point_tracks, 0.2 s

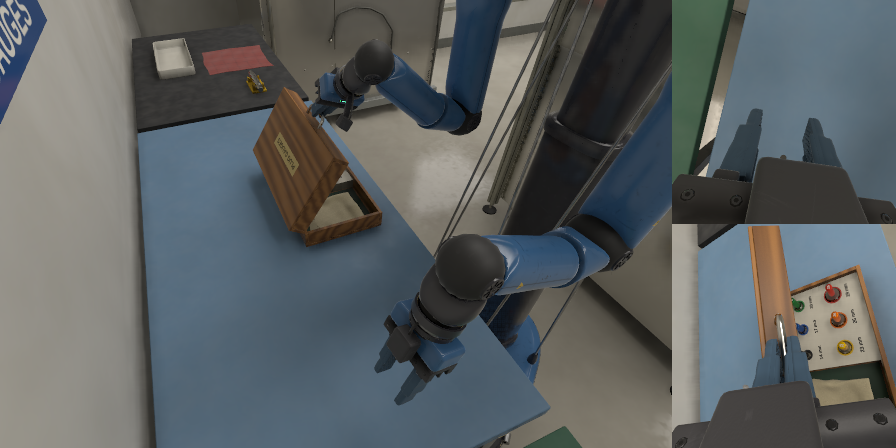R -40 -268 903, -49 14 86, 87 1 50, 8. L 86 226 558, -30 79 53, -48 -61 64, 42. Base. Camera 691, -1 -72 -69
0: (344.4, 86.3, 0.800)
1: (312.9, 108.1, 0.896)
2: (323.3, 110.0, 0.910)
10: (429.6, 324.3, 0.494)
11: (382.4, 360.3, 0.578)
12: (407.0, 397.3, 0.538)
base: (0.000, 0.000, 0.000)

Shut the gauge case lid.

0: (360.2, 95.1, 0.829)
1: (329.2, 115.7, 0.927)
2: (338.9, 117.0, 0.940)
10: (429.7, 324.3, 0.494)
11: (382.4, 360.4, 0.578)
12: (407.0, 397.3, 0.538)
